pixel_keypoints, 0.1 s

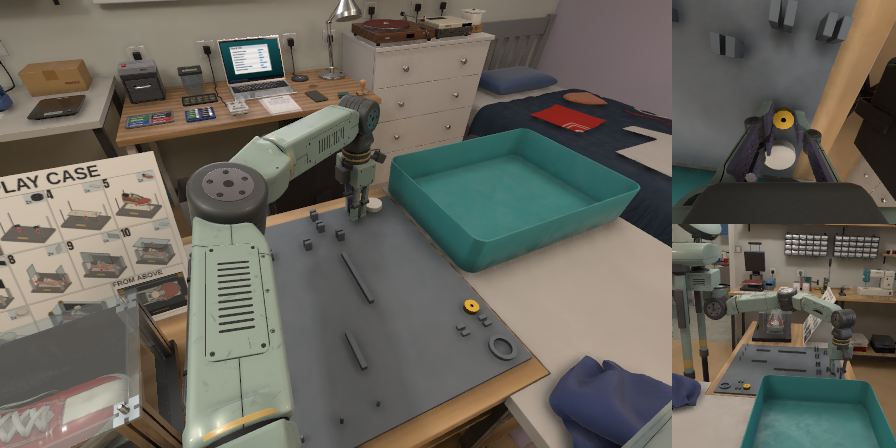R 45 -39 808, 0 75 66, -57 -55 62, 24. Base. Head -29 41. Camera 533, 0 -75 -66

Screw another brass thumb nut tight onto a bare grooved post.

R518412494521479498512468491 B500500500
